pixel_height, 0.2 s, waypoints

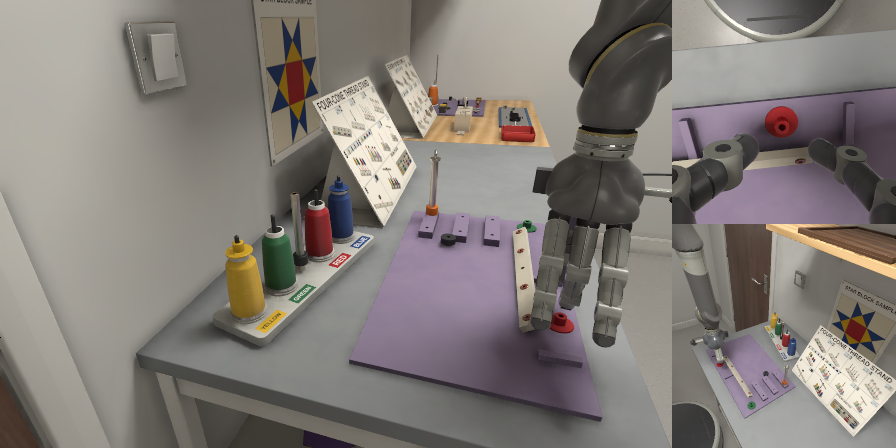R 300 326 459, -3 100 -5, -46 -6 -89, 40, tips 0 -33 176, 30 124 157, 0 30 178, -30 124 157. Base. Camera 404, -2 44 90, 100 4 0

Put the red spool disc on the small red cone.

R567289067500500500493t500504500i500500500m500496500r500500500 B500500500
